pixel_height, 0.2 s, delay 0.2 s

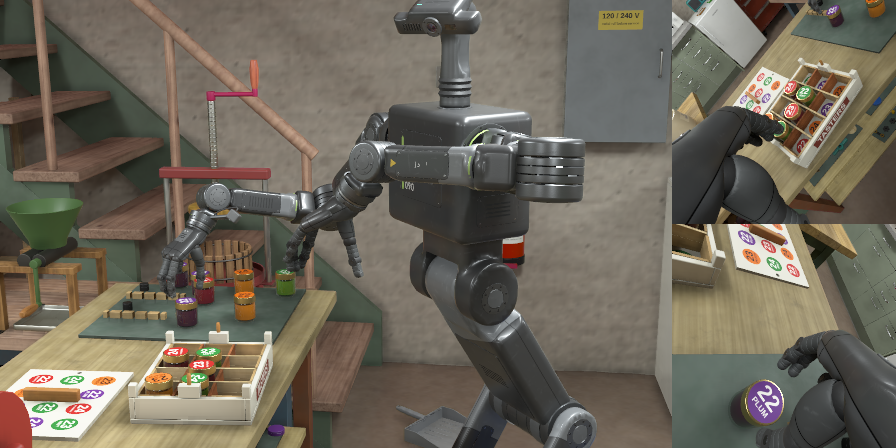R -363 637 2070, 0 100 0, -71 0 -70, 65, tips 15 7 125, 23 87 126, 6 87 126, -10 40 66, -21 39 59. L -22 448 1564, 0 100 0, 87 0 -49, 96, tips 15 12 123, 21 -106 124, 4 -106 125, -13 -107 122, -28 -104 102. Base. Camera 740, 0 23 97, 100 2 0

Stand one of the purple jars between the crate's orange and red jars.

R185294084500500500500t500500500i500500500m500500500l500500500 L327266292
